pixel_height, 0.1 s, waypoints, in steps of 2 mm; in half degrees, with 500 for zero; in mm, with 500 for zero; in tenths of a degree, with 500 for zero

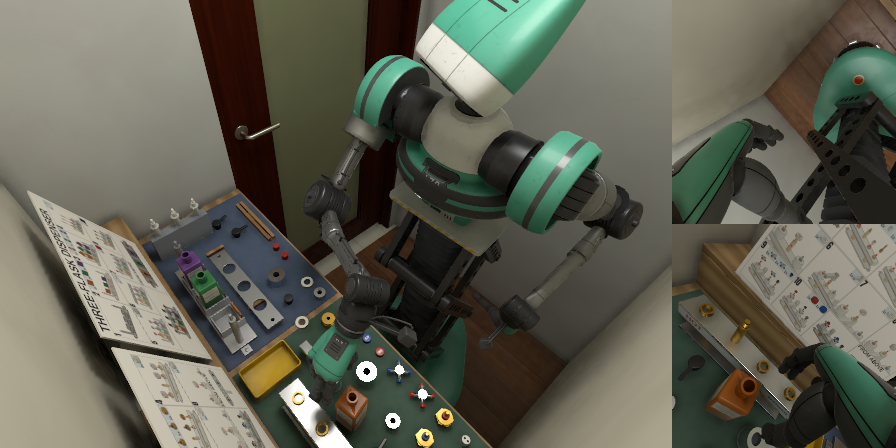R -1 834 309, -1 100 1, -62 0 -79, 65, tips 15 7 124, 24 86 126, 6 87 126, -10 41 66, -21 39 60. L 411 1012 568, -25 56 79, -64 -71 30, 96, tips 15 12 123, 21 -106 124, 4 -106 125, -13 -107 122, -28 -104 102. Base. Camera 1846, 0 76 66, 100 0 0

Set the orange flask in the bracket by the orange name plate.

R351392505499499500500t500499500i500499500m500500500r500500500l500500500 L487309417500500501500 B500500500
